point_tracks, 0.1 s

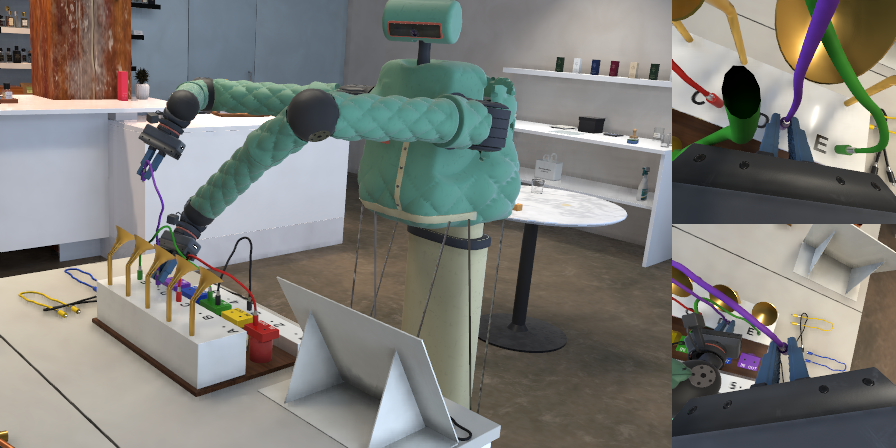R -511 -136 1948, -47 88 -10, -87 -45 18, 12. L -458 136 1890, -45 83 -33, -79 -20 58, 13. Base. Camera 780, 6 -97 -25
0: (166.0, 133.3, 1.960)
1: (148.7, 174.7, 1.945)
2: (138.7, 169.4, 1.951)
10: (182.5, 236.8, 1.930)
11: (154.3, 274.0, 1.900)
12: (162.5, 277.0, 1.881)
base: (0.000, 0.000, 0.000)

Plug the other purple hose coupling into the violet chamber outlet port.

0: (166.0, 133.2, 1.960)
1: (146.9, 173.6, 1.947)
2: (140.7, 170.4, 1.950)
10: (182.6, 238.9, 1.932)
11: (156.1, 276.6, 1.898)
12: (161.1, 278.5, 1.886)
